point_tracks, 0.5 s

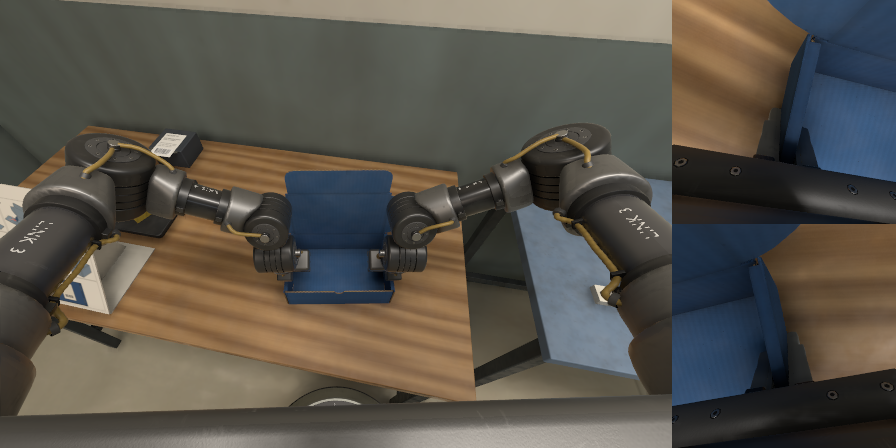R 129 107 754, -1 24 97, 100 -1 1, 10. L -116 110 753, 0 25 97, 100 -1 1, 9. Base. Head -2 53. Camera 694, 0 -59 -80
0: (393.4, 258.2, 0.638)
1: (378.5, 263.9, 0.754)
2: (389.8, 263.8, 0.754)
10: (282.9, 258.8, 0.637)
11: (296.4, 264.7, 0.754)
12: (285.2, 264.8, 0.753)
base: (0.000, 0.000, 0.000)
head: (-0.028, 0.933)

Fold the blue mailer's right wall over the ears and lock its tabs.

0: (362.5, 252.3, 0.647)
1: (356.9, 257.6, 0.765)
2: (367.3, 259.6, 0.761)
10: (260.8, 231.9, 0.682)
11: (280.2, 242.4, 0.795)
12: (270.5, 240.6, 0.799)
